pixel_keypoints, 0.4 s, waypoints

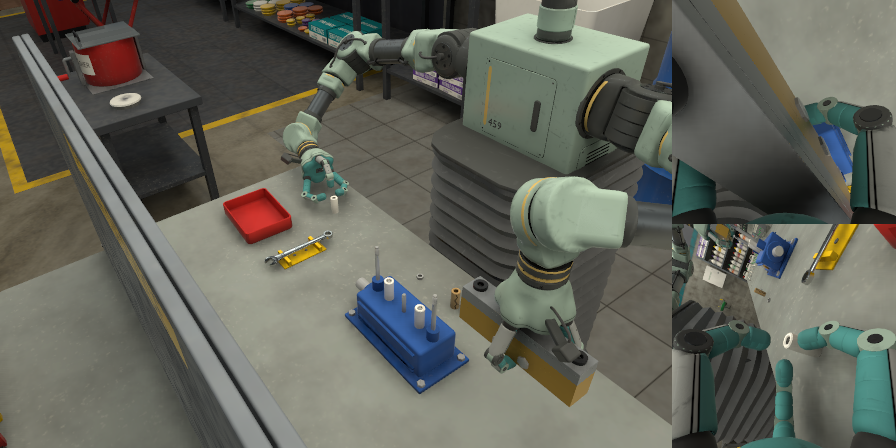R -10 -76 1306, 37 68 -63, 0 68 74, 30, tips 0 -23 132, 20 11 132, -20 12 132. L 249 180 716, 4 81 59, -83 35 -43, 27, tips 0 22 133, 18 -11 133, -19 -10 132. Base. Camera 777, -7 -79 -60

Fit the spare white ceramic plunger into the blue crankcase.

R473375490490407489490432494t500500500i500500500m500500500 L699592495674698499691682491t500494494i498504498m503504497 B500500500
